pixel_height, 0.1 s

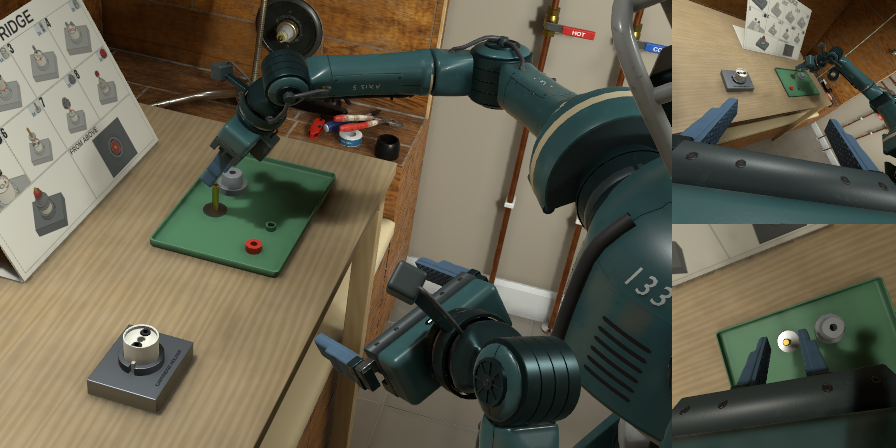R -107 791 1256, -45 87 19, 39 0 92, 36. L 91 567 687, -44 39 81, 74 -35 57, 110. Base. Camera 870, 5 57 82, 100 -9 0

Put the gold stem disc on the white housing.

R216175068500500500487 B500500500
